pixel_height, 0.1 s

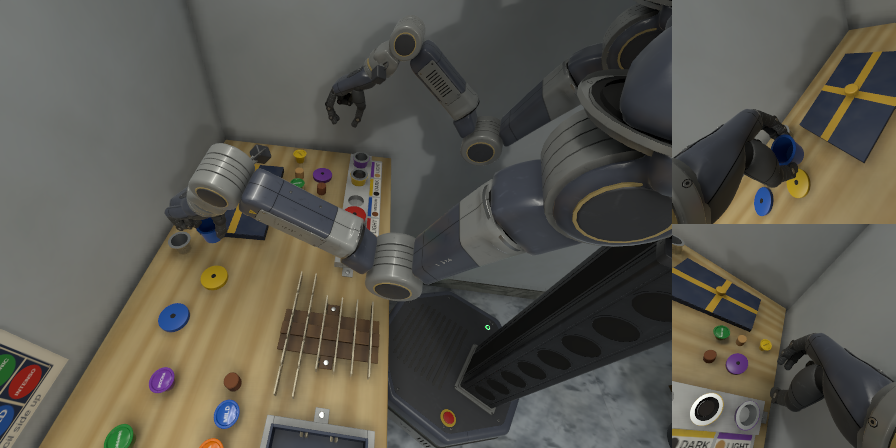R 42 435 710, -1 100 0, -94 -1 34, 35, tips 15 21 124, 24 72 125, 7 71 125, -10 40 66, -22 39 59. L -232 483 380, -2 100 1, 85 2 -53, 36, tips 15 -22 124, 24 -73 125, 7 -73 125, -10 -41 58, -22 -41 52. Base. Camera 595, 3 77 64, 100 -4 0

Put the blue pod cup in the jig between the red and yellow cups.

R335118159500495501497t500503500i499499500m500498500r500500499l500500500 L236218110500505499485t501492499i499504500m500503499r500500500l501501501 B500500500
